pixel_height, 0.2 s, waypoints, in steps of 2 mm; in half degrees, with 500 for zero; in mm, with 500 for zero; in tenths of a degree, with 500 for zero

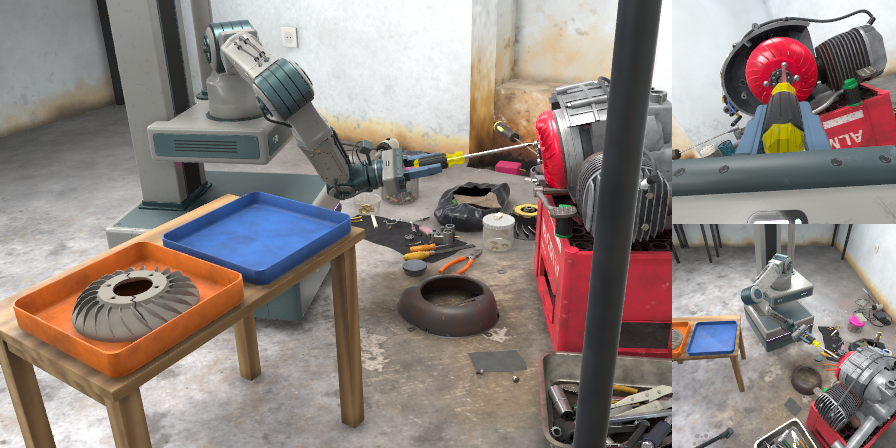R 194 562 1533, 98 -18 -12, -6 30 -95, 31. Base. Camera 952, -2 42 91, 100 6 0

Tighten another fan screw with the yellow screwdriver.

R435162195410517511490 B500500500
